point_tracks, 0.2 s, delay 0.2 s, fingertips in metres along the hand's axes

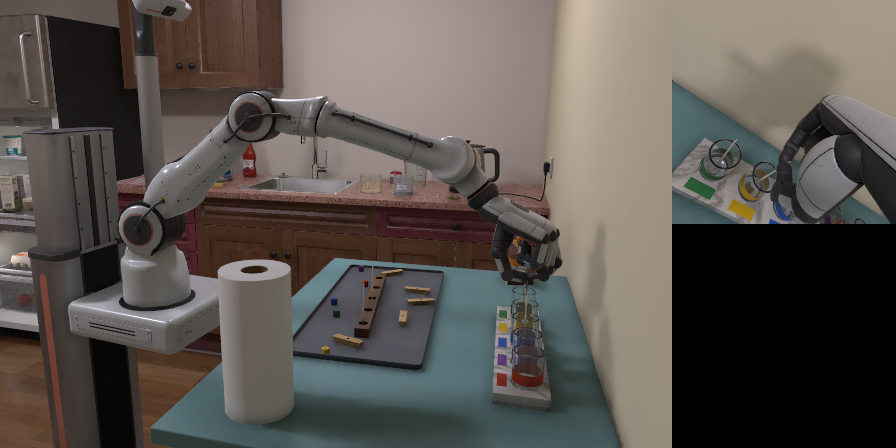R 385 122 1120, 8 98 20, 95 -2 -31, 0, tips 24 56 154, 27 74 156, 10 64 90, -15 60 80, -31 59 72. Base. Camera 486, 0 -98 -22
0: (526.4, 225.6, 1.097)
1: (522.2, 284.1, 1.123)
2: (532.7, 284.2, 1.117)
3 thumb: (0.024, 0.056, 0.154)
4 index: (0.027, 0.074, 0.156)
5 middle: (0.010, 0.064, 0.090)
6 ring: (-0.015, 0.060, 0.080)
7 little: (-0.031, 0.059, 0.072)
base: (0.000, 0.000, 0.000)

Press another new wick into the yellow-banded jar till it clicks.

0: (525.0, 228.9, 1.100)
1: (521.0, 287.1, 1.127)
2: (531.5, 287.2, 1.120)
3 thumb: (0.026, 0.067, 0.148)
4 index: (0.029, 0.065, 0.151)
5 middle: (0.010, 0.063, 0.090)
6 ring: (-0.014, 0.060, 0.080)
7 little: (-0.030, 0.059, 0.072)
